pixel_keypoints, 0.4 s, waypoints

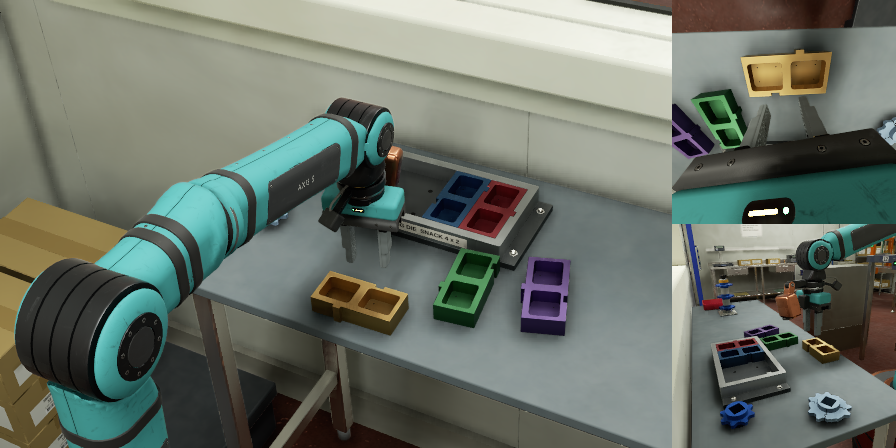R 47 46 1661, 9 76 64, -95 -14 29, 41. Camera 1990, -8 -77 -64

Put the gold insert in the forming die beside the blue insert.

R515492503539592500503577505
